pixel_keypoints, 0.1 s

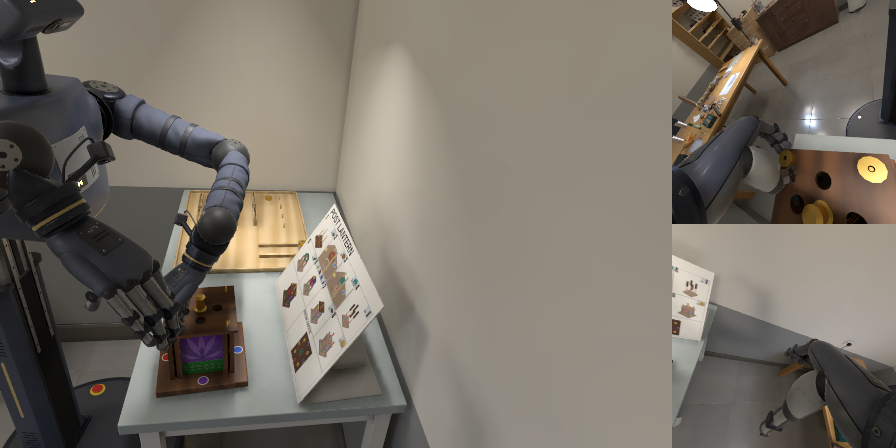R -254 114 550, -11 86 50, 96 23 -18, 96, tips 15 -12 123, 21 106 124, 4 106 125, -13 107 122, -28 104 102. L -329 197 880, -11 85 51, 67 -32 67, 26, tips 16 -27 123, 23 -68 125, 6 -68 125, -10 -43 56, -22 -41 51. Base. Camera 817, 11 -86 -50

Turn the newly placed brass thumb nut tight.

R284513498t500500500 L330573499343633505327657491t499502501i500500500m500499500r500502504l501502503 B500500500
